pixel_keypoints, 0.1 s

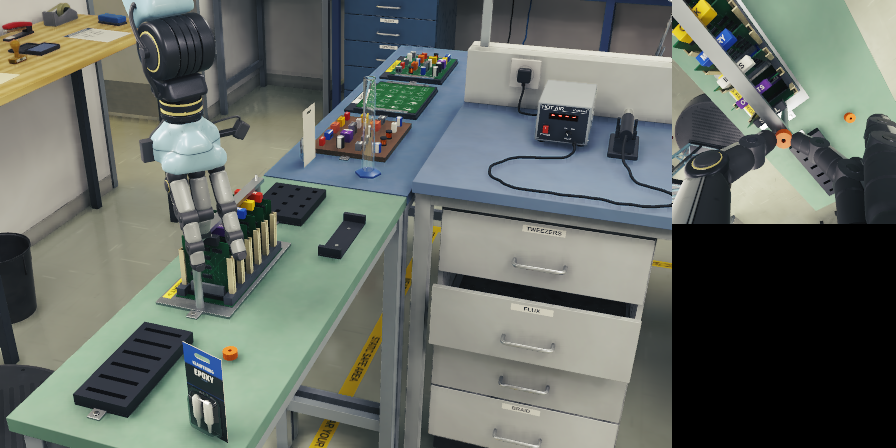R -218 2 1242, 0 88 47, 51 41 -76, 15, tips 0 -21 175, 30 103 173, 0 18 178, -30 95 176. Camera 1470, 0 -89 -46

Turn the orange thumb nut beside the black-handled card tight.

R349392501357496497356505504t500507497i500505497m500487495r500500500
